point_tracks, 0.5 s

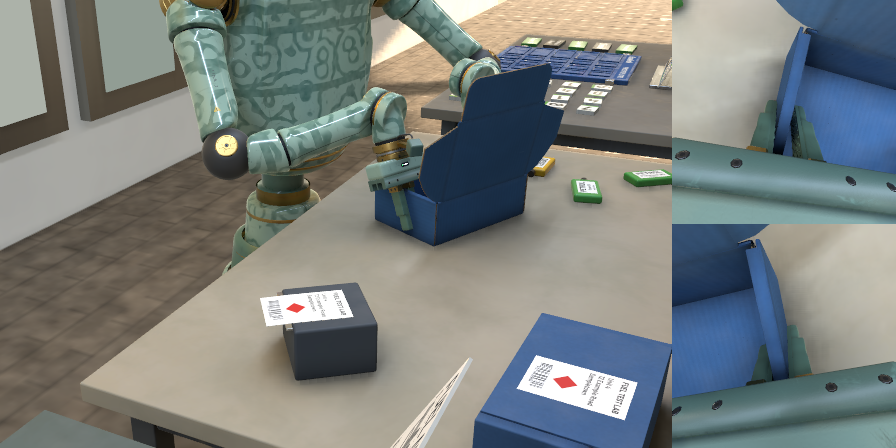R 137 -3 1430, 25 96 9, -78 25 -58, 9. L 320 -83 1558, 24 97 6, -77 23 -60, 17. Base. Camera 589, 0 -92 -40
0: (393.6, 157.9, 1.419)
1: (415.2, 219.3, 1.438)
2: (403.7, 223.3, 1.421)
10: (481.1, 123.2, 1.551)
11: (488.7, 183.5, 1.547)
12: (500.8, 179.9, 1.569)
base: (0.000, 0.000, 0.000)

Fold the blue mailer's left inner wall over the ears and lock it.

0: (392.2, 159.0, 1.421)
1: (414.3, 220.3, 1.438)
2: (403.9, 224.0, 1.423)
10: (480.6, 139.1, 1.564)
11: (490.2, 198.4, 1.564)
12: (499.6, 195.1, 1.581)
